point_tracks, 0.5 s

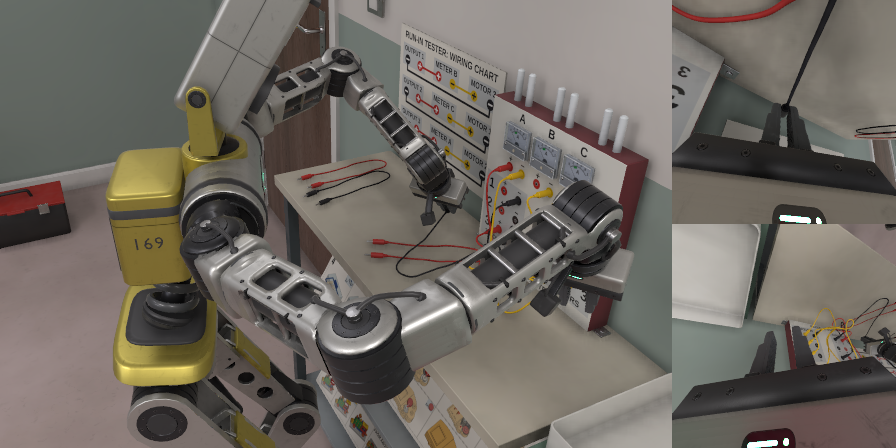R 328 102 906, 25 54 80, -86 -25 44, 23. L 252 -39 1490, 36 37 85, -84 -28 47, 10. Base. Camera 798, -1 -85 -52
0: (580.7, 253.9, 0.810)
1: (593.3, 303.1, 0.897)
2: (560.6, 293.5, 0.916)
10: (435.3, 182.9, 1.387)
11: (441.7, 203.7, 1.497)
12: (454.2, 207.3, 1.483)
base: (0.000, 0.000, 0.000)

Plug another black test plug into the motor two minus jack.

0: (580.6, 253.8, 0.809)
1: (593.2, 303.0, 0.896)
2: (560.5, 293.4, 0.915)
10: (426.4, 139.4, 1.291)
11: (437.9, 165.9, 1.397)
12: (446.5, 168.4, 1.387)
